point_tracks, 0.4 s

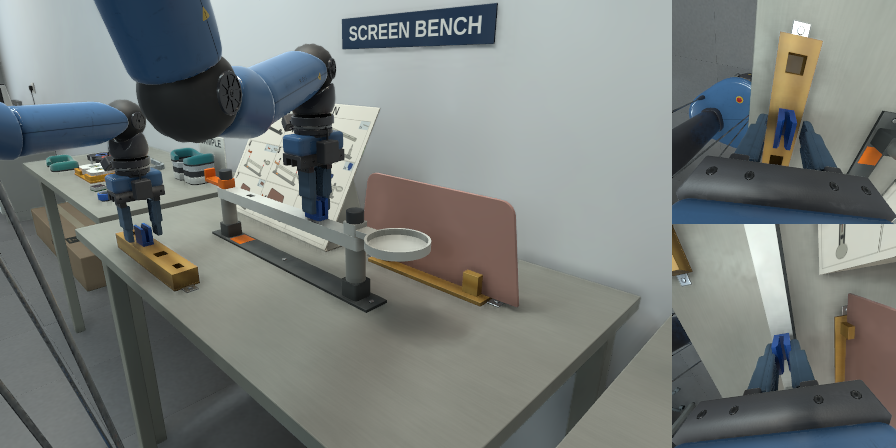R -35 -34 828, 2 94 33, 74 -24 63, 20. L -391 16 969, 2 94 33, 75 -24 62, 46. Base. Camera 387, -2 -94 -33
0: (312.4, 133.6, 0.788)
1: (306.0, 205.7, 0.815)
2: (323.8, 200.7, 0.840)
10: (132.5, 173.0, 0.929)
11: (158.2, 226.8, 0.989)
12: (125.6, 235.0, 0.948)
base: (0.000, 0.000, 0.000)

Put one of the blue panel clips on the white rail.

0: (312.7, 139.8, 0.791)
1: (310.9, 210.1, 0.825)
2: (319.7, 207.5, 0.838)
10: (132.9, 173.1, 0.929)
11: (158.5, 226.9, 0.990)
12: (126.0, 235.0, 0.949)
